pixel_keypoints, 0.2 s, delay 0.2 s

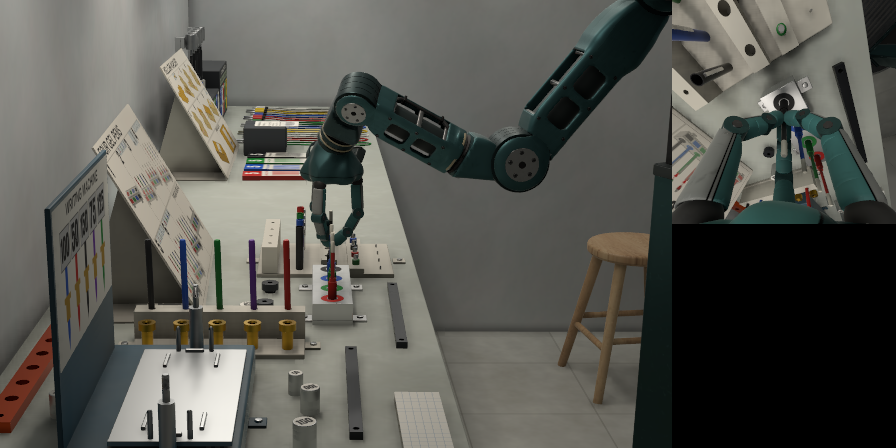R -8 20 1807, -2 97 24, 53 21 -82, 1, tips 0 -9 151, 8 4 152, -8 4 152. Base. Camera 564, 1 -97 -25

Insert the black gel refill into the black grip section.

R495412502492519500497522502t500506497i492494495m508495496 B500500500
